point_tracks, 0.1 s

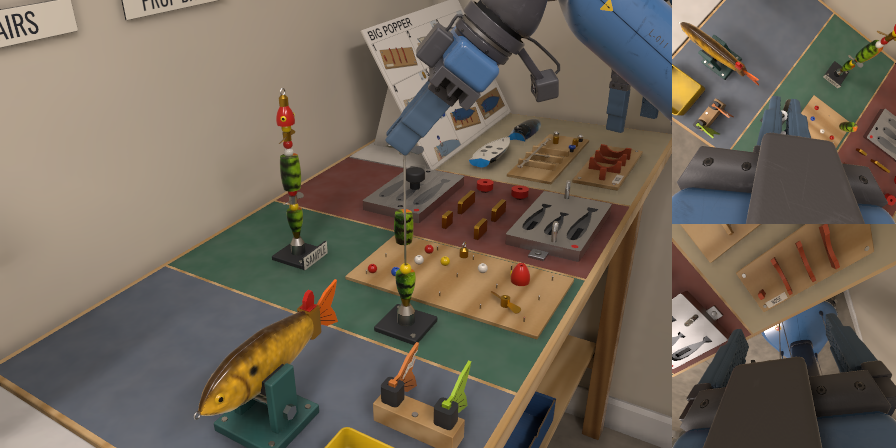R 516 -185 1102, 6 89 46, 80 -31 51, 94. L 73 -96 692, -58 69 44, 12 -46 88, 10. Base. Camera 489, -6 -89 -46
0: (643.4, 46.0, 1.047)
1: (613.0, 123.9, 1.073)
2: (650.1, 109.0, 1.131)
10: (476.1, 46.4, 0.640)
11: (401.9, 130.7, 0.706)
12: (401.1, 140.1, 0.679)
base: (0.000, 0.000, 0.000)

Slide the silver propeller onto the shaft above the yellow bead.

0: (642.1, 46.5, 1.048)
1: (611.9, 124.3, 1.073)
2: (649.0, 109.4, 1.131)
10: (473.9, 55.6, 0.644)
11: (401.6, 141.0, 0.706)
12: (401.0, 147.5, 0.688)
